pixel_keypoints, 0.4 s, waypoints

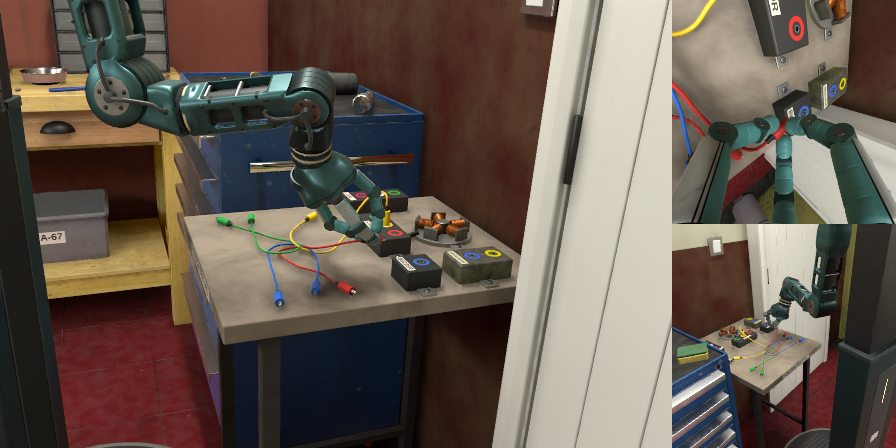R 53 12 998, 61 70 38, 73 -31 -61, 11, tips 0 -15 152, 10 6 150, -14 8 152. Base. Camera 1246, 3 -93 -36

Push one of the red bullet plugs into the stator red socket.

R487415499525506495537498507t500502499i499499500m503499498 B500500500
